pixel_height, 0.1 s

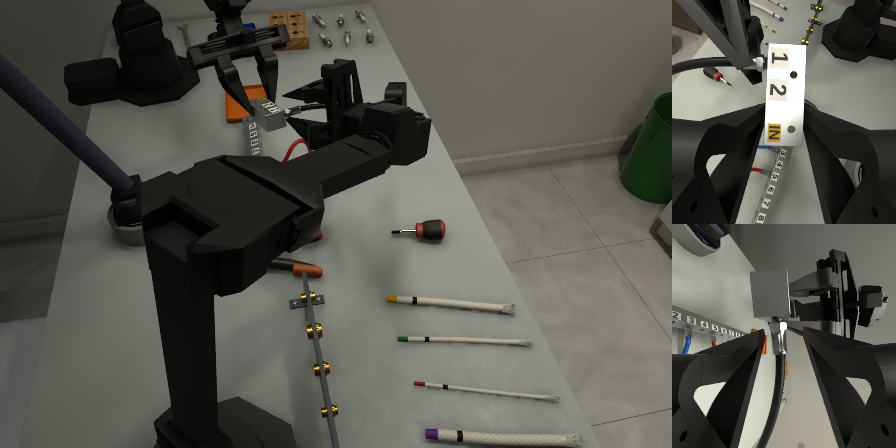R -62 428 589, -77 23 60, -8 -96 26, 35. L -114 439 608, 33 71 -62, -88 -1 -48, 30. Camera 672, 0 76 65, 100 0 0

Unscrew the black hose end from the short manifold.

R293108241470500483500 L260105232500500500496
